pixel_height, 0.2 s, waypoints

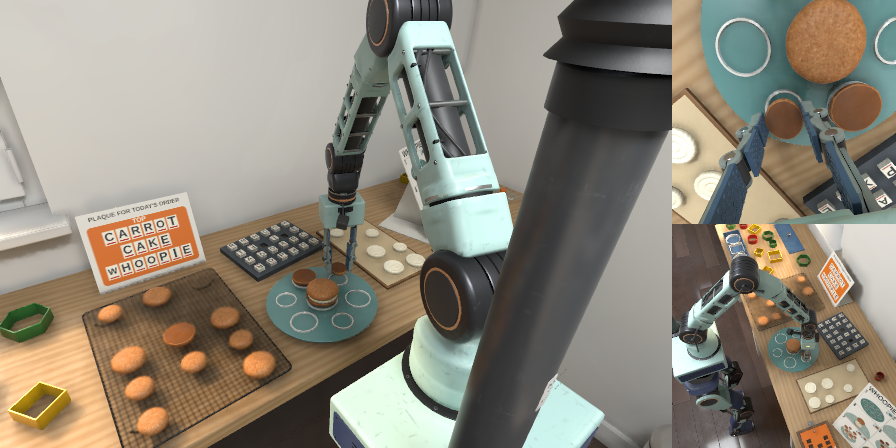R 25 581 802, 0 100 1, -96 0 -28, 40. Base. Camera 647, 2 50 86, 100 -3 0

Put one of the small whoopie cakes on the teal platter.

R337269045500500500498 B500500500
